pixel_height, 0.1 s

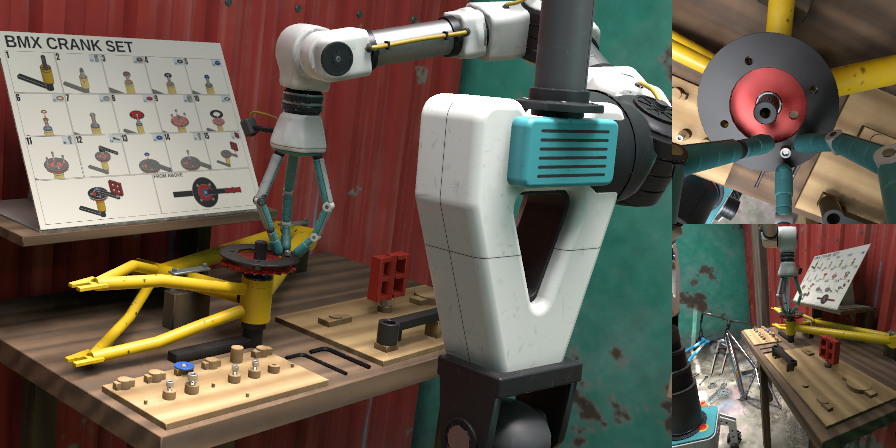R -33 373 1482, 0 100 0, 77 0 64, 20, tips 0 -16 200, 14 8 200, -14 8 199. Base. Camera 531, 2 22 98, 99 -11 0

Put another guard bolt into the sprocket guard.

R287239170500500500499t500500500i500500500m501500500
